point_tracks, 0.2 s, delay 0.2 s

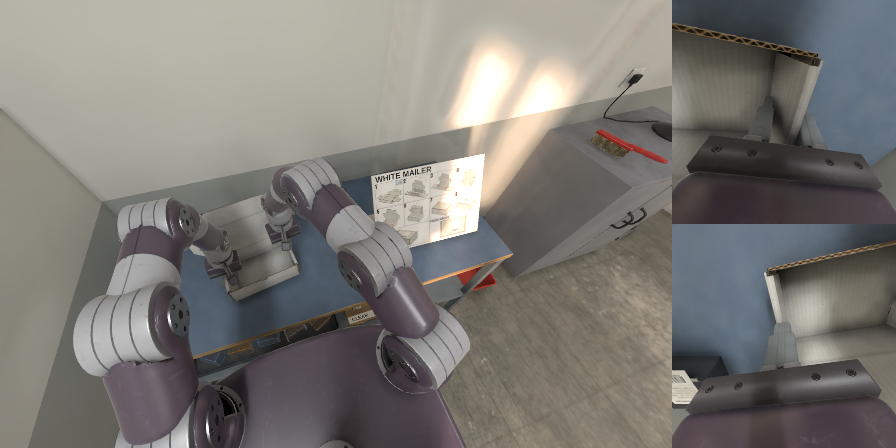R -165 74 877, -1 60 80, -89 36 -27, 0. L -357 184 861, -13 64 76, -89 27 -37, 31. Base. Head -18 53. Camera 835, 0 -60 -80
0: (280.9, 223.7, 0.780)
1: (289.3, 243.5, 0.879)
2: (283.8, 245.7, 0.874)
10: (220.7, 259.1, 0.769)
11: (220.3, 280.8, 0.851)
12: (236.1, 275.4, 0.870)
base: (0.000, 0.000, 0.000)
head: (-0.312, 0.926)

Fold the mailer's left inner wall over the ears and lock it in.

0: (281.4, 225.2, 0.786)
1: (289.9, 244.7, 0.885)
2: (284.3, 247.0, 0.879)
10: (220.8, 259.4, 0.770)
11: (222.0, 280.4, 0.853)
12: (233.2, 276.8, 0.867)
base: (0.000, 0.000, 0.001)
